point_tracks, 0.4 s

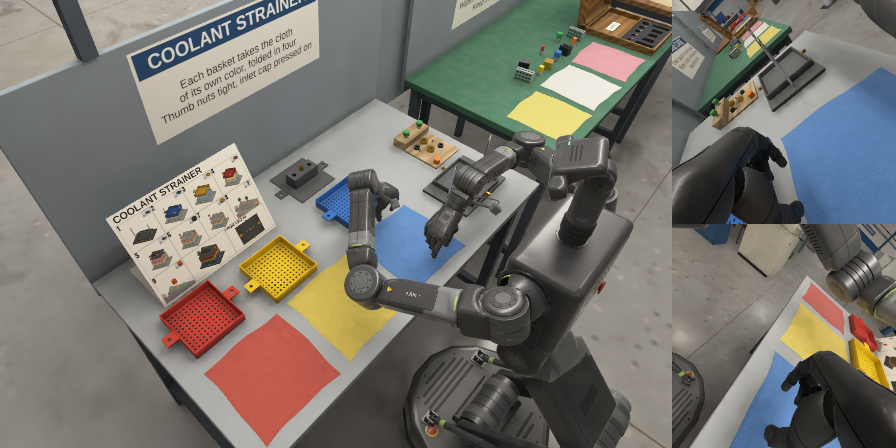R 309 74 1426, 0 66 75, -69 54 -48, 28, tips 15 17 125, 15 77 125, 6 43 74, -10 40 66, -21 39 60. L 156 -35 1522, 0 66 75, -69 55 -48, 28, tips 15 -17 124, 15 -77 125, 6 -43 74, -10 -40 66, -22 -39 60. Base. Camera 1188, 0 -66 -75
0: (446.7, 221.0, 1.337)
1: (444.4, 243.5, 1.438)
2: (434.9, 252.8, 1.415)
3: (0.015, 0.017, 0.125)
4: (0.015, 0.077, 0.125)
5: (0.006, 0.043, 0.074)
6: (-0.010, 0.040, 0.066)
7: (-0.021, 0.039, 0.060)
10: (388.0, 184.5, 1.432)
11: (379.8, 216.0, 1.511)
12: (389.6, 207.8, 1.534)
13: (0.015, -0.017, 0.124)
14: (0.015, -0.077, 0.125)
15: (0.006, -0.043, 0.074)
16: (-0.010, -0.040, 0.066)
17: (-0.022, -0.039, 0.060)
base: (0.000, 0.000, 0.000)

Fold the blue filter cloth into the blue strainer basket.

0: (444.9, 227.1, 1.354)
1: (442.7, 248.9, 1.455)
2: (433.2, 258.2, 1.432)
10: (387.2, 190.3, 1.450)
11: (379.1, 221.1, 1.529)
12: (388.8, 212.9, 1.552)
13: (0.015, -0.017, 0.125)
16: (-0.011, -0.040, 0.066)
17: (-0.021, -0.039, 0.060)
